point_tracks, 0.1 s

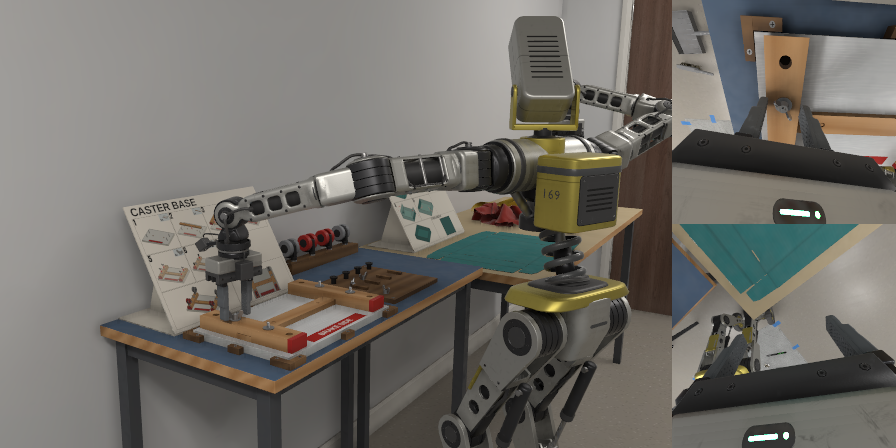R 692 -196 1975, 0 98 19, 84 -10 53, 110. L -210 182 1356, 0 98 19, 71 -13 69, 44. Base. Camera 506, 0 -98 -19
0: (565.8, 118.7, 1.952)
1: (548.7, 159.7, 1.941)
2: (576.6, 157.6, 2.010)
10: (232.9, 254.4, 1.333)
11: (246.8, 306.8, 1.379)
12: (221.6, 313.8, 1.334)
base: (0.000, 0.000, 0.000)

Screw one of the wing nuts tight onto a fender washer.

0: (565.7, 118.7, 1.952)
1: (548.6, 159.7, 1.941)
2: (576.5, 157.6, 2.010)
10: (232.7, 254.4, 1.333)
11: (246.5, 306.8, 1.379)
12: (221.3, 313.8, 1.334)
